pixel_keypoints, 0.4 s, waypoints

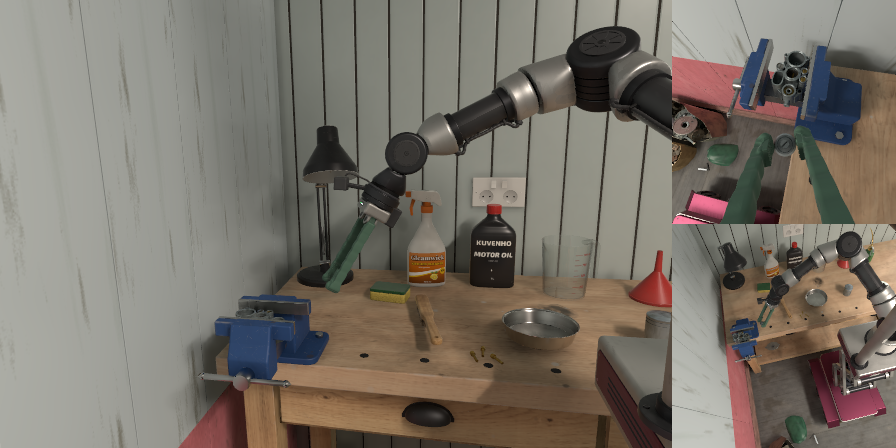R -5 101 905, -49 86 15, -17 -26 95, 25. Camera 1356, -3 -98 -22

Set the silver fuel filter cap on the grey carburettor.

R481509515454601507447590498
